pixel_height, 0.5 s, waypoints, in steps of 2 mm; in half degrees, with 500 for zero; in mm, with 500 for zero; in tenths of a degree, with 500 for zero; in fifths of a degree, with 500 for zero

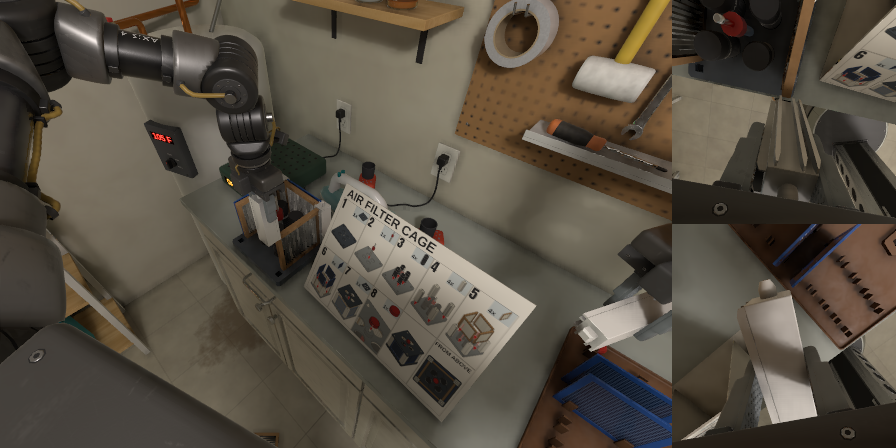R 393 384 201, 0 100 0, 30 0 -96, 35. L -152 456 481, 0 100 0, 72 0 -70, 36. Base. Head 25 46. Camera 1584, 0 72 70, 100 0 0

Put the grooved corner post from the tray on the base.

R630315600500500500488 L265214558500500500489 B500500501 E500500
